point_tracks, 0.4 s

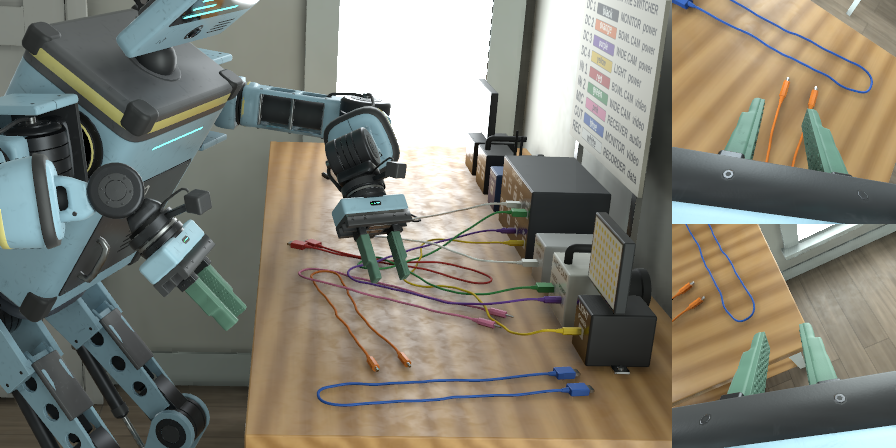R -134 112 1265, 67 73 13, -18 32 -93, 30. L 81 73 1519, 26 89 -38, -91 8 -42, 38. Base. Camera 679, 4 -94 -33
0: (164.4, 242.1, 1.250)
1: (234.9, 303.5, 1.288)
2: (224.0, 319.5, 1.241)
10: (366.6, 201.8, 1.565)
11: (371.0, 273.1, 1.507)
12: (404.5, 269.1, 1.531)
base: (0.000, 0.000, 0.000)

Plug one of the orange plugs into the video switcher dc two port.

0: (164.4, 241.9, 1.250)
1: (234.9, 303.2, 1.288)
2: (224.1, 319.2, 1.241)
10: (362.4, 220.1, 1.557)
11: (363.6, 292.5, 1.499)
12: (398.2, 288.9, 1.521)
